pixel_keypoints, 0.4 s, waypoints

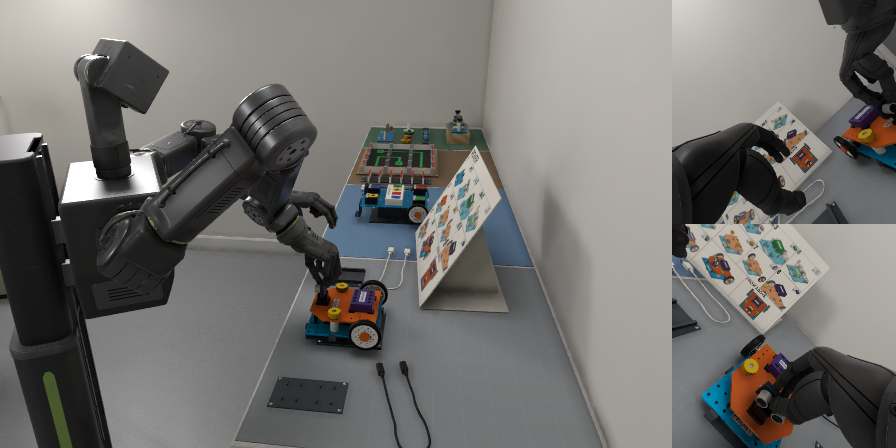R -24 115 1126, 7 93 36, 100 -4 -8, 3, tips 13 31 104, 20 47 105, 6 45 105, -9 36 47, -18 36 43. L -32 11 1283, 55 82 16, -78 44 44, 44, tips 12 -11 104, 20 -67 105, 6 -68 106, -8 -34 56, -18 -33 50. Base. Camera 645, -1 -92 -38

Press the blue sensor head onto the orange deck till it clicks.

R482505501483586502491586502t502520492i498490496m499490495r500500500l500500500 L456441500476513499495497502t500500500i500501500m500500500r500499500l500500499 B500500500
